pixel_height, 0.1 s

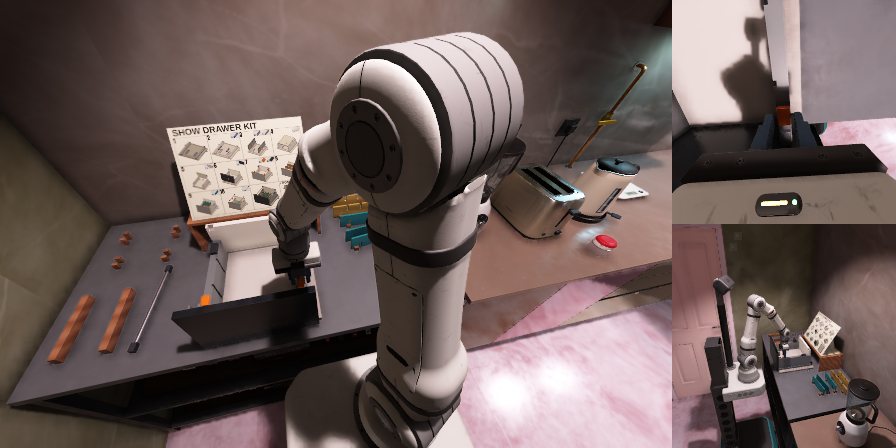R -96 578 359, -1 100 1, 98 0 21, 29. Base. Camera 739, 0 71 70, 100 0 0

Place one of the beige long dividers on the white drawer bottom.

R303268176500509499493 B500500500
